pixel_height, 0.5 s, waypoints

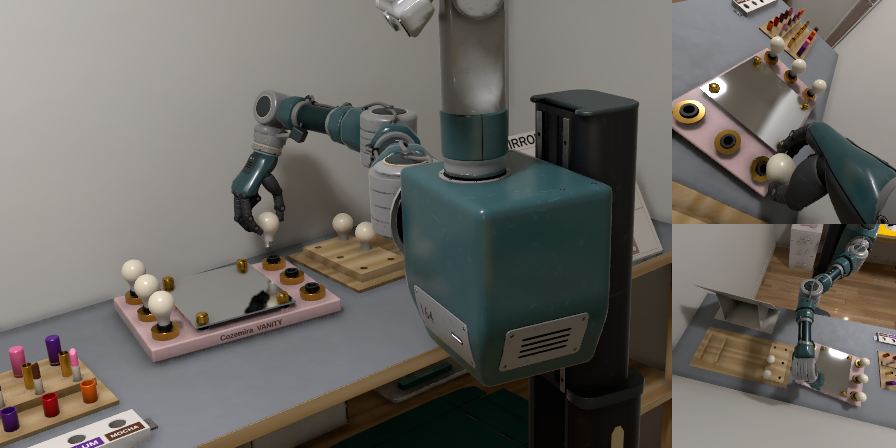R -176 553 1655, 21 97 13, -82 24 -52, 37, tips 15 19 124, 24 70 126, 6 70 125, -10 42 56, -22 42 51. Base. Camera 677, -2 32 95, 100 7 0

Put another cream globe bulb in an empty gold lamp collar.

R266223120500500499486t500514498i499493499m500493498r500501499l500500501 B500500500
